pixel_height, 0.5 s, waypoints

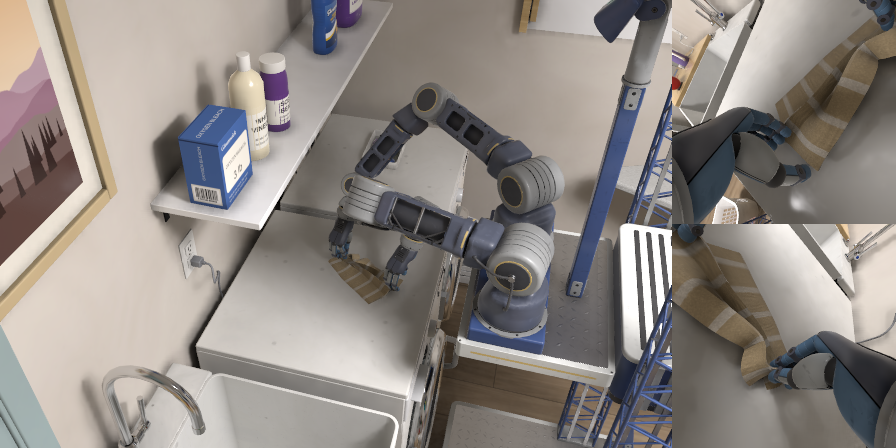R 7 1351 1493, 10 99 12, -58 15 -80, 0, tips 13 38 105, 19 48 107, 4 50 103, -11 43 102. L 154 1343 1375, 10 99 12, 69 -16 71, 42, tips 13 -12 105, 18 -67 105, 3 -67 105, -11 -67 102. Camera 1377, -1 64 77, 100 1 0

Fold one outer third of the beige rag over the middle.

R344252026501500499500t507541471i495467483m499494497r500501500 L398275035500500499501t500500500m500500500r499501500
